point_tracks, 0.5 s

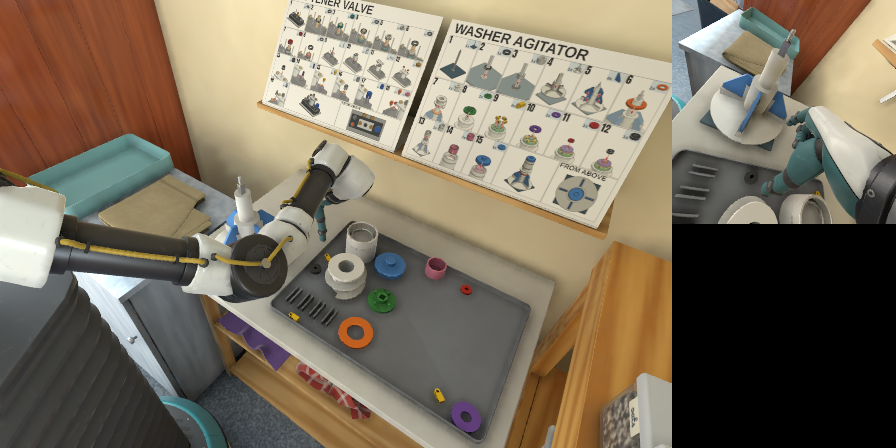R -72 1 947, -14 76 64, -69 -54 49, 70, tips 15 -11 123, 15 104 124, 6 43 74, -10 40 66, -22 39 59. Base. Camera 820, 3 -73 -68
0: (311.4, 184.4, 0.871)
1: (318.3, 233.1, 0.926)
2: (295.3, 214.0, 0.969)
3: (0.015, -0.011, 0.123)
4: (0.015, 0.104, 0.124)
5: (0.006, 0.043, 0.074)
6: (-0.010, 0.040, 0.066)
7: (-0.022, 0.039, 0.059)
base: (0.000, 0.000, 0.000)

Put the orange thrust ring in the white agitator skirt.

0: (353.6, 207.7, 0.818)
1: (358.2, 258.0, 0.872)
2: (335.2, 235.0, 0.922)
6: (-0.010, 0.041, 0.065)
7: (-0.021, 0.039, 0.059)
